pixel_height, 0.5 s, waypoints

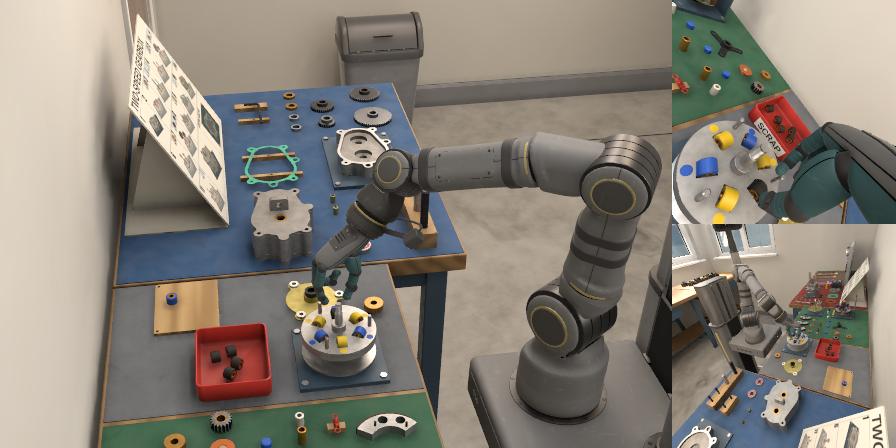R -9 883 1100, 0 100 0, -94 0 -33, 12, tips 13 22 105, 12 57 106, 6 37 62. Base. Camera 979, -1 56 83, 100 1 0

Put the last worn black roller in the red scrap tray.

R335307072501501499499t500500500i501500500m500500500 B500500500
